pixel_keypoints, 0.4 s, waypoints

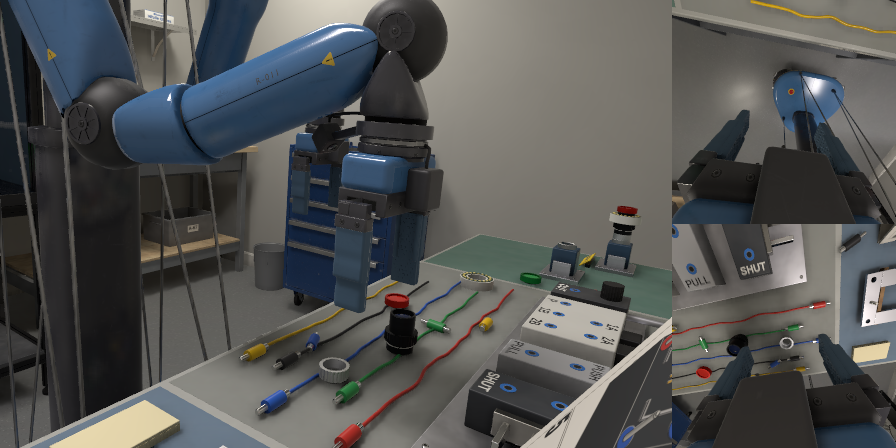R 43 56 477, -7 97 21, -57 13 -81, 94. L -31 -36 880, -7 97 21, -57 13 -81, 94. Base. Camera 273, 7 -98 -21

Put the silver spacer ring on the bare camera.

R554399501569566501509606501 L485367501462473501500464501 B529496508
